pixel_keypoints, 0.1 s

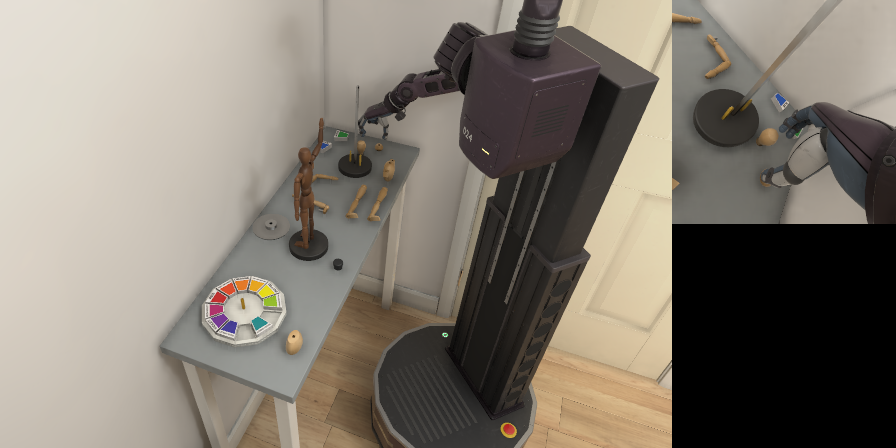R 116 -276 1680, 1 68 73, -95 -22 22, 53, tips 13 6 105, 20 72 106, 5 72 105, -8 34 55, -18 33 50. Base. Camera 1042, 0 -72 -69

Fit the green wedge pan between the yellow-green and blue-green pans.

R525313519537362522511355521t500500500i500500500m500500500l501500500 B500500500
